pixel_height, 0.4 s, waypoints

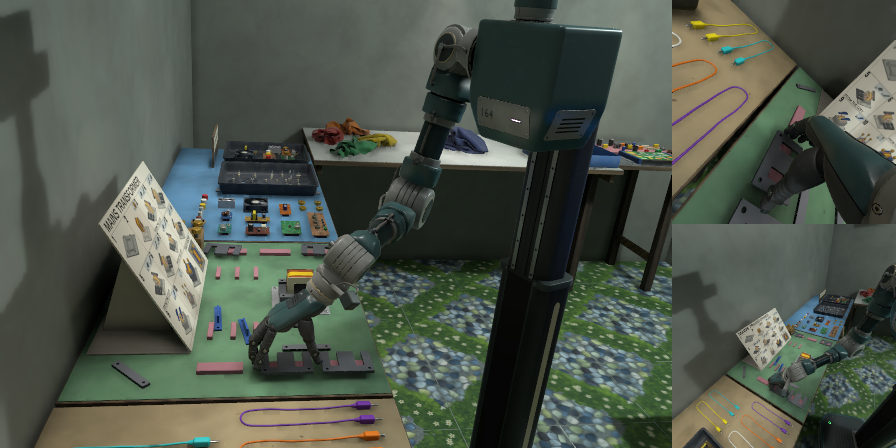R -48 620 909, 0 100 0, -98 0 -20, 96, tips 15 -11 123, 21 104 125, 4 104 125, -13 104 121, -27 100 105. Base. Camera 644, 2 35 93, 100 -7 0

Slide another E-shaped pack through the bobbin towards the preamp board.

R282362018500499500495t501502501i500500500m500500500l499503498 B500500500
